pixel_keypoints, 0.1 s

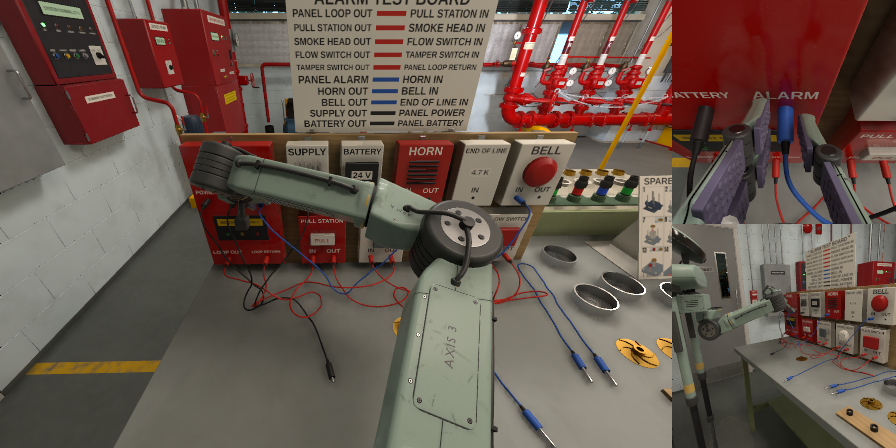R -188 -59 675, -2 11 99, 100 -1 2, 22. Base. Camera 568, 0 -85 -53

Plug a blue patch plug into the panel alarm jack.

R407448484412464487433464487
